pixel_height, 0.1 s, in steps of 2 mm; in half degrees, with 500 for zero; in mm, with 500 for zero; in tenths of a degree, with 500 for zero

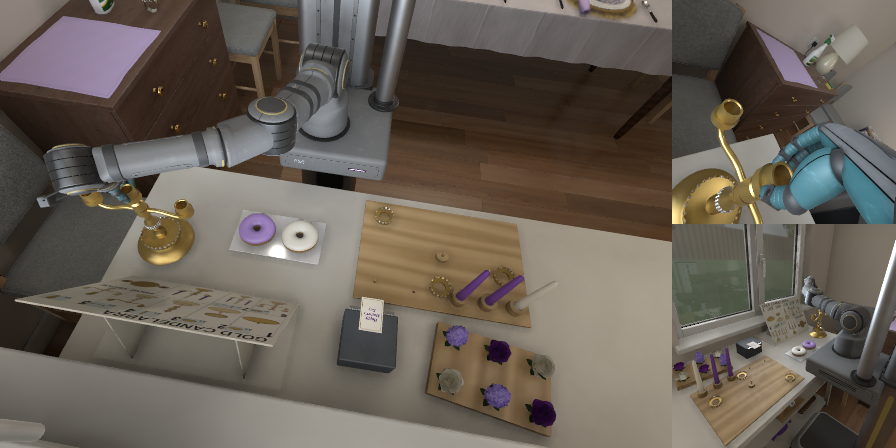R -409 596 426, 0 100 0, -30 0 95, 23, tips 14 21 104, 19 56 105, 3 59 105. Base. Camera 1597, 4 86 52, 100 -5 0

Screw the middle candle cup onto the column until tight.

R126190501499498499486t500501499i500499500m500500500
